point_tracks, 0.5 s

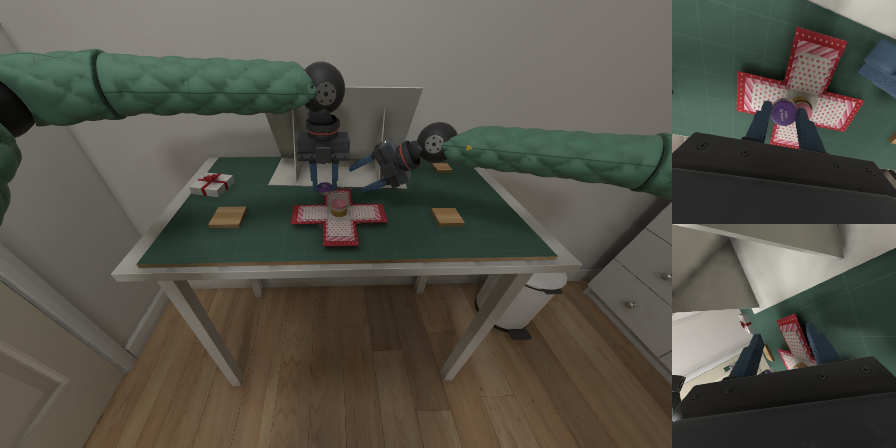R 67 -125 690, -77 28 57, 55 75 38, 60. L -27 -94 609, 0 77 63, 100 -2 2, 35. Base. Head -1 39. Camera 413, 0 -77 -64
0: (400.1, 158.4, 0.622)
1: (352.0, 164.9, 0.675)
2: (366.9, 188.8, 0.705)
10: (322.3, 134.6, 0.533)
11: (335.1, 184.0, 0.610)
12: (312.4, 184.3, 0.608)
base: (0.000, 0.000, 0.000)
head: (-0.015, 0.679)

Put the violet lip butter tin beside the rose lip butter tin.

0: (399.9, 158.3, 0.621)
1: (351.9, 164.8, 0.675)
2: (366.8, 188.7, 0.705)
10: (338.5, 141.6, 0.528)
11: (348.5, 190.5, 0.604)
12: (327.7, 190.8, 0.603)
